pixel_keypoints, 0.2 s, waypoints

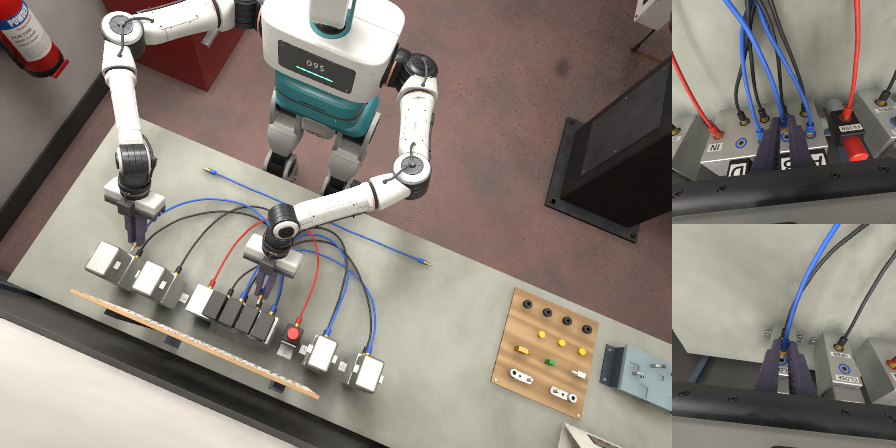R -513 38 1121, -28 69 67, 92 39 -1, 12. L -188 173 1117, -29 69 66, 92 39 -2, 12. Base. Camera 1241, 12 -31 -94

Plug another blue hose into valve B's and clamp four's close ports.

R300473499298520499304524499 L434558499429604500423599499 B500500500
